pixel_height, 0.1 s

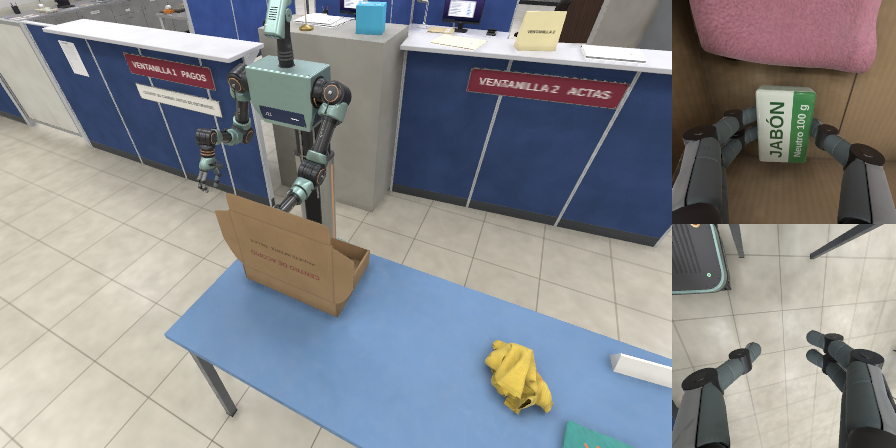R -609 945 1322, -12 96 -25, -44 -27 -86, 50, tips 0 -34 145, 12 33 147, -12 33 147. L -274 1093 934, -1 100 -3, 89 0 -46, 50, tips 0 34 146, 12 -33 147, -12 -33 147. Base. Camera 1122, -1 67 74, 100 2 0

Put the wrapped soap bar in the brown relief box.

R209186177500500500501t500500501i500500500m500500500 L274270024500500500485t500486497i500513497m500511498 B500500500
